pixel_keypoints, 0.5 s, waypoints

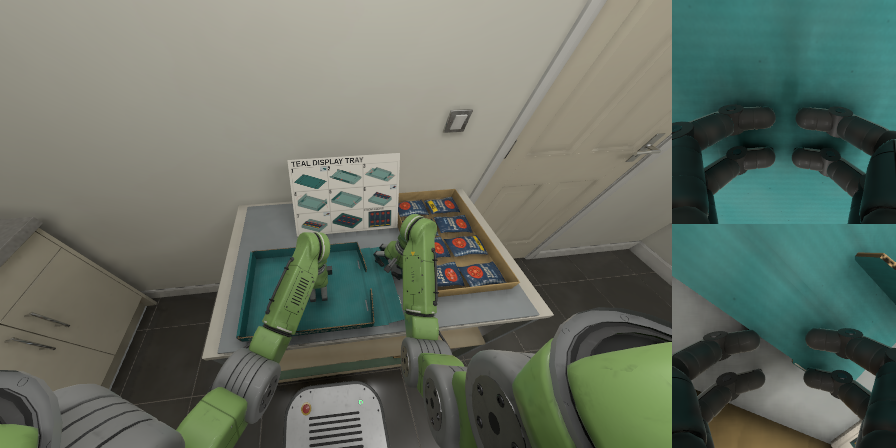R 193 154 810, -11 54 84, -76 -59 28, 33, tips 18 -25 131, 18 24 131, -18 24 131, -18 -24 131. L -60 223 777, 0 64 77, -11 -76 64, 14, tips 19 16 127, 18 -14 127, -18 -14 127, -18 15 127. Base. Camera 741, 0 -65 -76

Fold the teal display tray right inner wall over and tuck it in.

R558529449553558457543547455t501504498i500500500m500500500r500500501 L479572510482588512482606503t500504504i500495503m500495503r500505504 B500500500
